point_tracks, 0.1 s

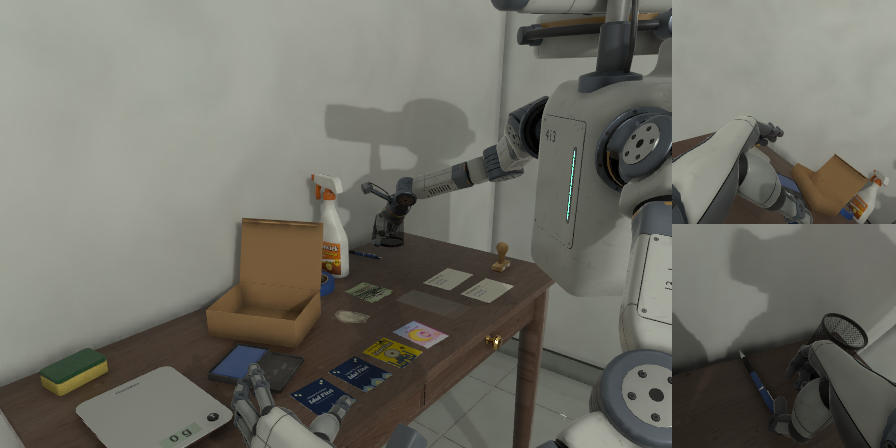R 110 58 1476, -31 91 27, 0 -28 96, 15, tips 17 26 107, 17 68 108, 6 44 74, -10 40 66, -21 39 59. L -45 200 608, 1 -24 97, 95 31 6, 96, tips 15 12 123, 21 -106 124, 4 -106 125, -13 -107 122, -28 -104 102. Camera 524, -3 -96 -29
0: (386.8, 205.3, 1.443)
1: (373.2, 244.9, 1.459)
2: (372.3, 241.0, 1.492)
3: (0.017, 0.026, 0.107)
4: (0.017, 0.068, 0.108)
5: (0.006, 0.044, 0.074)
6: (-0.010, 0.040, 0.066)
7: (-0.021, 0.039, 0.059)
10: (287.0, 457.6, 0.492)
11: (343.2, 403.0, 0.612)
12: (251.5, 375.0, 0.605)
13: (0.015, 0.012, 0.123)
14: (0.021, -0.106, 0.124)
15: (0.004, -0.106, 0.125)
16: (-0.013, -0.107, 0.122)
17: (-0.028, -0.104, 0.102)

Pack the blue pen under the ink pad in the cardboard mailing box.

0: (378.2, 210.5, 1.452)
1: (364.7, 249.8, 1.468)
2: (364.1, 245.7, 1.502)
5: (0.006, 0.044, 0.073)
10: (286.9, 457.4, 0.492)
11: (343.1, 402.9, 0.612)
12: (251.5, 374.9, 0.605)
